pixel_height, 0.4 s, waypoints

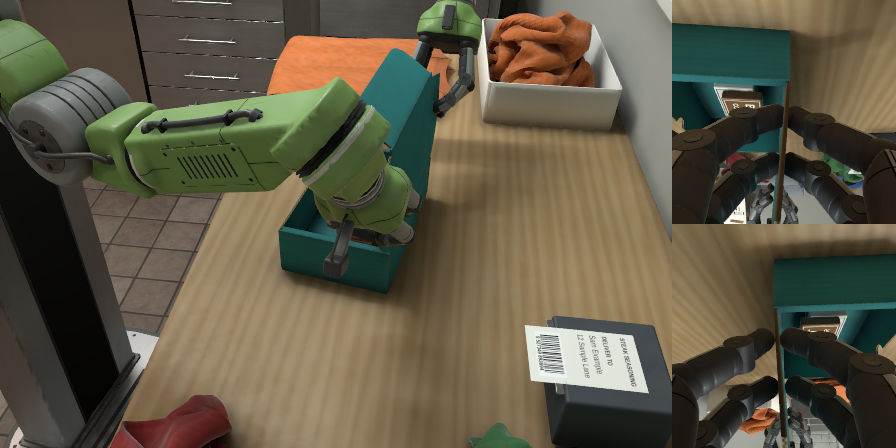R 47 466 588, 20 79 58, -94 -1 34, 3, tips 19 -13 147, 18 6 147, -18 8 147, -18 -11 147. L 145 468 861, -19 78 -60, 96 1 -29, 0, tips 18 7 145, 18 -6 146, -18 -8 146, -18 5 146. Base. Camera 613, 0 63 78, 100 0 0

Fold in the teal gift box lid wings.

R369217148500527499497t500524488i500468479m500469480r500532481 L428105145501473500500t500477486i500534475m500534479r500467476 B500500500
